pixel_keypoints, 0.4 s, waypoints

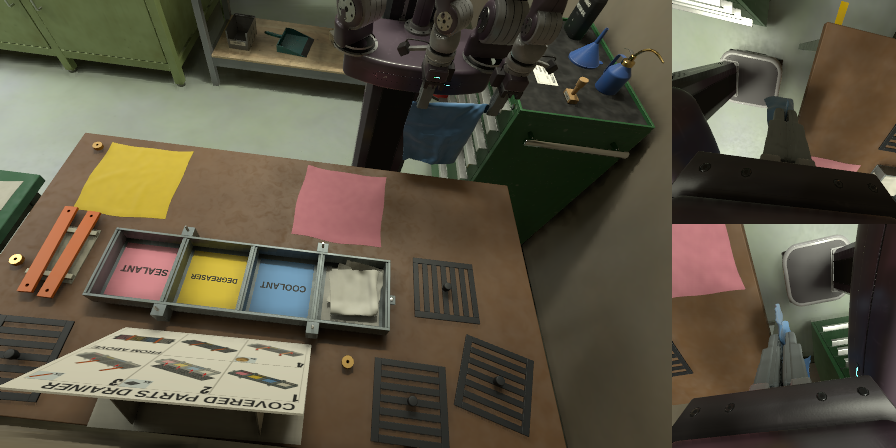R 237 -334 925, -8 53 85, 9 -84 53, 7. L 433 -315 934, -8 52 85, -8 85 -53, 3. Base. Camera 812, 8 -53 -85

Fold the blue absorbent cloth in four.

R594280544580340541580333536 L669293542648350540648344535 B500500500
